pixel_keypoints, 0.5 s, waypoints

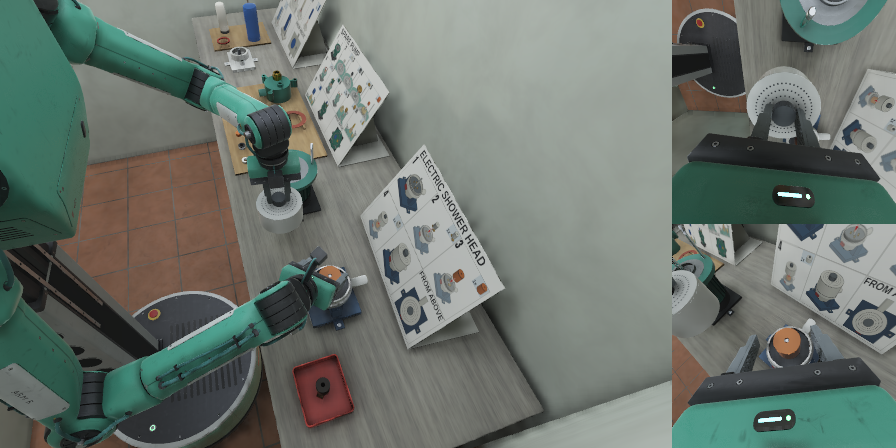R -22 104 836, 35 -19 92, 89 38 -26, 76. L -139 -66 902, -3 60 80, 98 -14 14, 33. Base. Camera 915, 3 -59 -81

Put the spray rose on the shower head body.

R436632333449577358490612349 L465442431472495436463497441 B500500500
